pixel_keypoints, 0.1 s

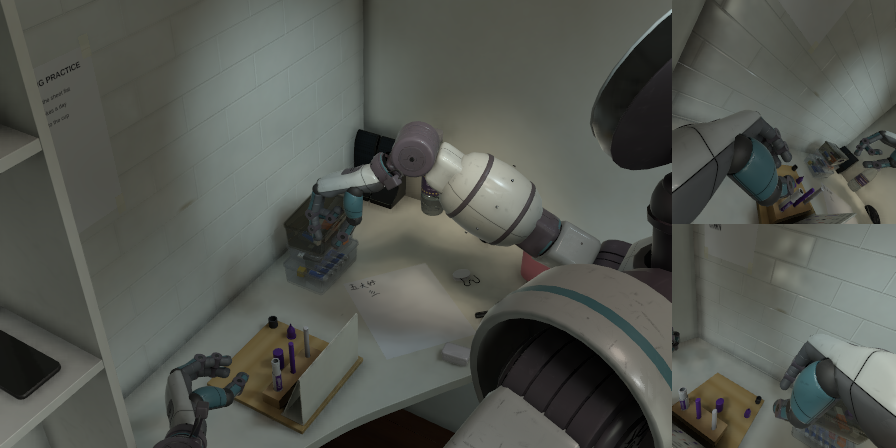R -17 23 1544, -23 87 43, -90 -36 26, 8, tips 21 37 153, 24 77 154, 9 54 93. L -183 259 1366, 61 -19 77, 77 37 -52, 21, tips 22 -37 152, 33 -79 154, 9 -79 153. Base. Camera 1177, -3 -81 -59

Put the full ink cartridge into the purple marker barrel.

R484443500484527502467521501t500499500i500504500m501500500 L342759500405732498384712501t500505501i500496500m500496501
